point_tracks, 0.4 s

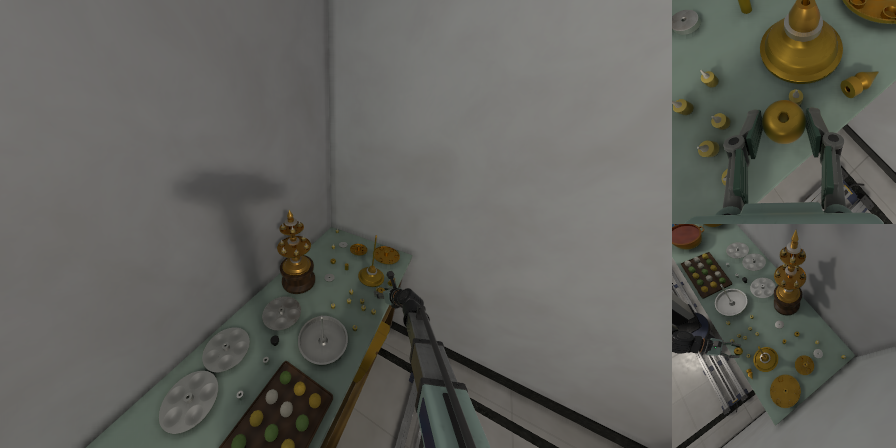R 215 320 1051, -28 15 95, 93 -20 30, 46. Base. Camera 908, 0 -83 -56
0: (394.3, 295.4, 0.937)
1: (374.6, 293.3, 1.041)
2: (386.9, 289.3, 1.061)
base: (0.000, 0.000, 0.000)

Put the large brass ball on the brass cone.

0: (395.0, 271.7, 0.906)
1: (375.9, 271.4, 1.012)
2: (386.2, 268.3, 1.029)
